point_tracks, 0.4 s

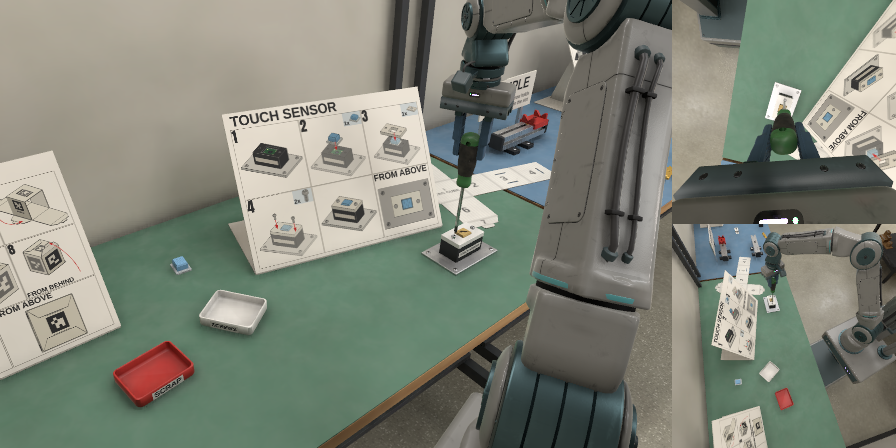R 233 -130 945, -1 84 54, -88 -26 39, 31. Base. Camera 636, 2 -84 -54
0: (478.9, 81.5, 0.880)
1: (482.8, 151.9, 0.935)
2: (454.1, 145.7, 0.955)
base: (0.000, 0.000, 0.000)

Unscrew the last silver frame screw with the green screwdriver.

0: (483.0, 80.4, 0.886)
1: (478.3, 152.9, 0.931)
2: (465.9, 142.3, 0.969)
